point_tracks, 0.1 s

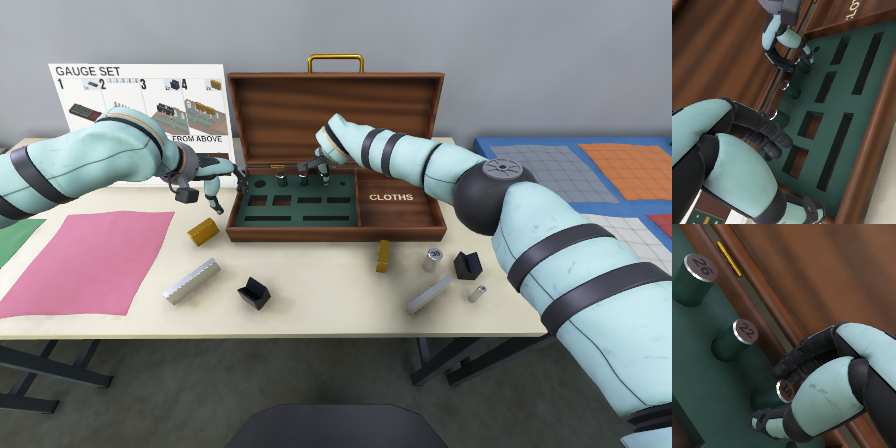R -32 -123 696, -1 61 79, -27 -76 59, 32, tips 13 17 105, 18 62 105, 4 62 105. L -207 -50 525, 0 63 78, -50 67 -55, 50, tips 12 -8 105, 18 -71 106, 3 -71 105. Base. Head 0 43. Camera 517, 0 -63 -77
0: (321.3, 136.1, 0.601)
1: (325.3, 182.7, 0.680)
2: (320.6, 169.7, 0.711)
3: (0.013, 0.017, 0.105)
4: (0.018, 0.062, 0.105)
5: (0.004, 0.062, 0.105)
10: (207.9, 146.0, 0.432)
11: (217.2, 209.2, 0.506)
12: (242.5, 187.1, 0.544)
13: (0.012, -0.008, 0.105)
14: (0.018, -0.071, 0.106)
15: (0.003, -0.071, 0.105)
base: (0.000, 0.000, 0.000)
head: (-0.001, 0.751)

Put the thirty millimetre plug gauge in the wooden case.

0: (321.1, 132.5, 0.594)
1: (325.2, 180.1, 0.673)
2: (320.3, 166.9, 0.704)
4: (0.018, 0.061, 0.105)
10: (208.0, 146.0, 0.432)
11: (217.1, 209.2, 0.506)
12: (242.5, 187.0, 0.544)
